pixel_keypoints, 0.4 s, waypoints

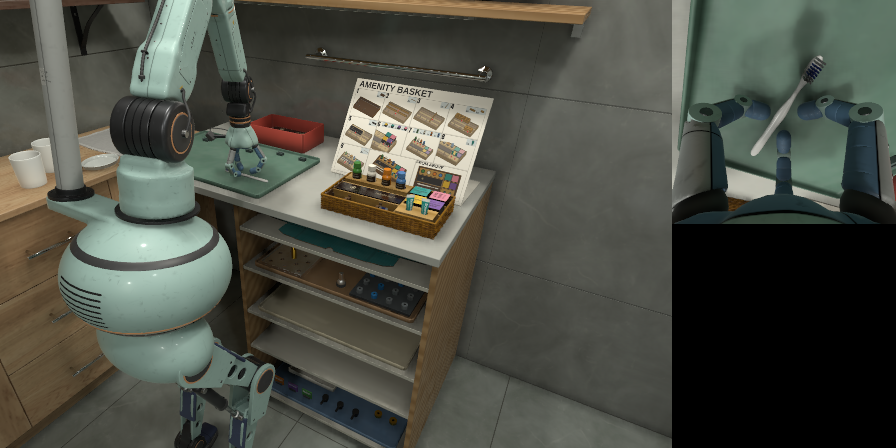R -279 -154 1364, -3 87 49, 49 -41 77, 34, tips 0 -25 133, 22 12 132, -21 12 133. Base. Camera 1390, 2 -87 -50

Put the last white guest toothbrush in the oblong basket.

R405372505401433502414424507t500500499i500500500m500500500 B500500500
